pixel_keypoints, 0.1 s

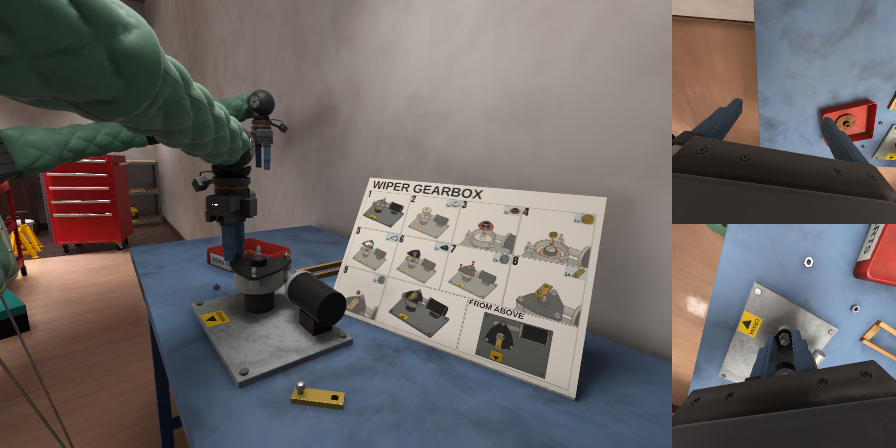R -204 58 659, -4 97 22, 22 -21 95, 22. L -261 -209 1168, -3 98 22, 44 21 -87, 110. Camera 1183, 3 -98 -22

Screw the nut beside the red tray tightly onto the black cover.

R395446498 L426359500431412500422409500
